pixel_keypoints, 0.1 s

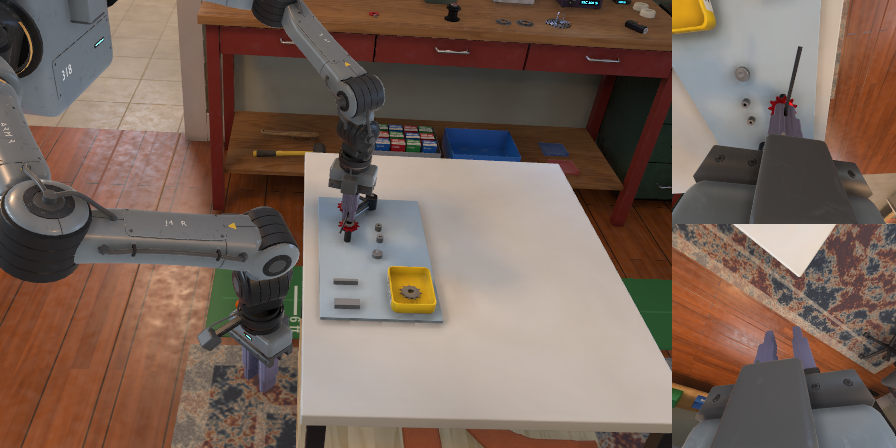R -123 246 1134, -7 81 59, 72 45 -53, 25. L 29 -23 1549, -8 81 59, -96 -21 16, 3. Base. Camera 984, 7 -81 -59

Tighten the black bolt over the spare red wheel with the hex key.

R424645499 L515413500507480502513484499 B500500500
